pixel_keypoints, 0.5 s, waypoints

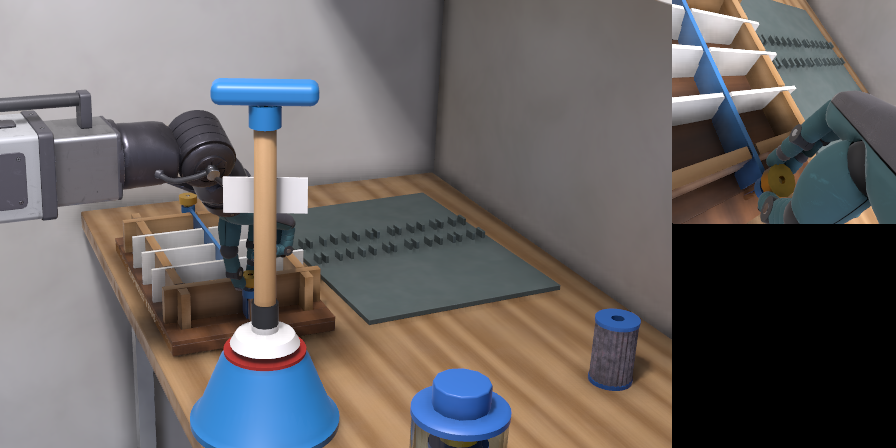R -111 64 1436, -3 93 38, 56 -29 78, 22, tips 15 28 122, 24 63 123, 7 67 123, -9 31 78, -18 32 70. Base. Camera 683, 2 -93 -37

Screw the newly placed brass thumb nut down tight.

R414443500404576507421571493t501515495i498491498m499490498r500498494l502499494 B500500500
